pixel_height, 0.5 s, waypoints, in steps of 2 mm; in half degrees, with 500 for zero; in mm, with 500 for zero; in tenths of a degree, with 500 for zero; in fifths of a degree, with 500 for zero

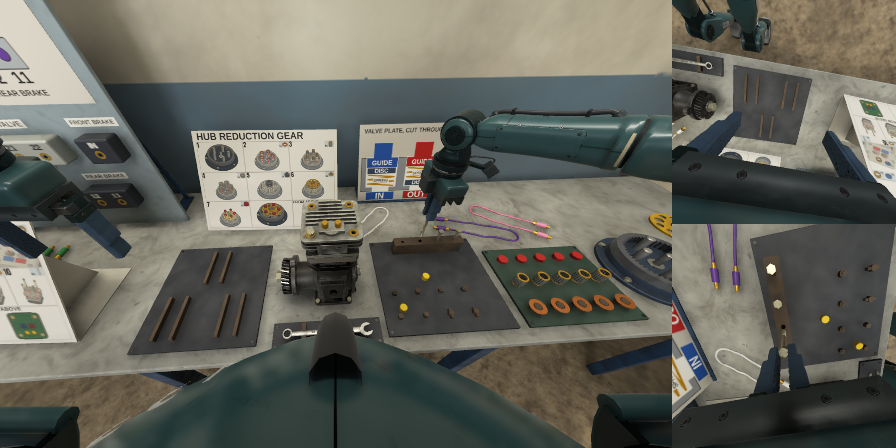R 234 384 410, 0 100 0, 12 0 -99, 12. L -357 242 190, 0 100 0, -100 0 0, 110. Base. Head 0 46. Camera 1321, 0 72 70, 100 0 0

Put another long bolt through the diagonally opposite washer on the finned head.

R420184518500428500488 L074246540500499500500 B500500500 E499499
